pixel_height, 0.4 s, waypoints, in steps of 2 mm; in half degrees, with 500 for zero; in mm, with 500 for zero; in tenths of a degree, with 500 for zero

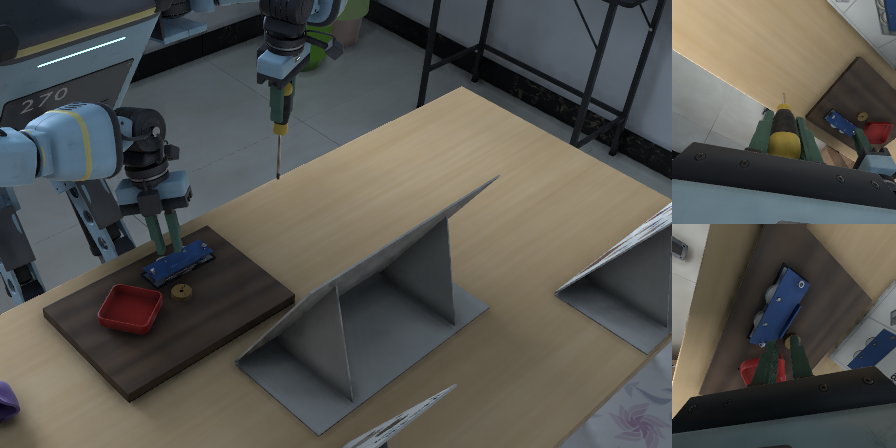R -197 1027 1185, 25 94 -22, 97 -25 0, 18. L -24 871 1383, 0 100 -1, -40 -1 -92, 29. Base. Camera 1895, 5 63 78, 100 -8 0

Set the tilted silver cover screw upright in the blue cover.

R156246434460440497500 L281109512500500500471 B500500500
